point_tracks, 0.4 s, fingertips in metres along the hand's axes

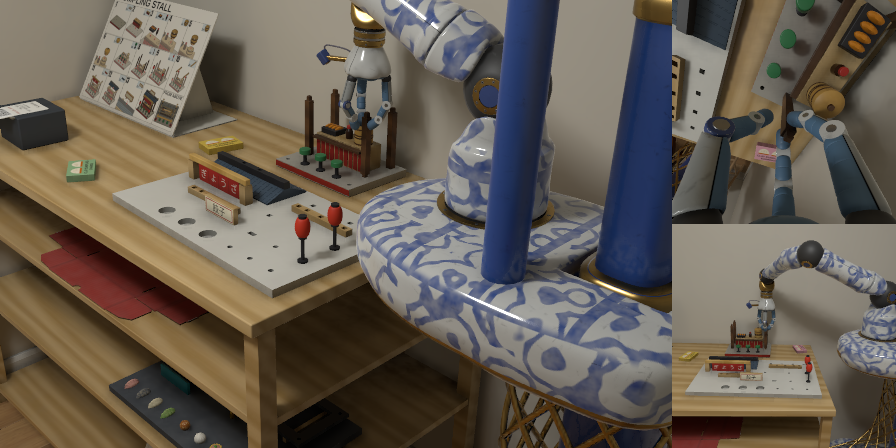R 56 -201 1614, -4 91 42, 77 -24 60, 17, tips 0 -22 147, 12 6 148, -13 6 147. Base. Camera 647, 1 -90 -43
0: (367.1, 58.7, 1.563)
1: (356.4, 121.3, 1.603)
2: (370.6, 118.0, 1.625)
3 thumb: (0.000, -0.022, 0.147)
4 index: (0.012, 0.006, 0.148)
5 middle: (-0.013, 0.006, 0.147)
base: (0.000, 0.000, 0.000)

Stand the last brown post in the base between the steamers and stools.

0: (366.9, 62.4, 1.566)
1: (359.1, 124.0, 1.610)
2: (367.6, 122.1, 1.623)
3 thumb: (0.000, -0.023, 0.147)
4 index: (-0.004, 0.004, 0.140)
5 middle: (0.004, 0.005, 0.140)
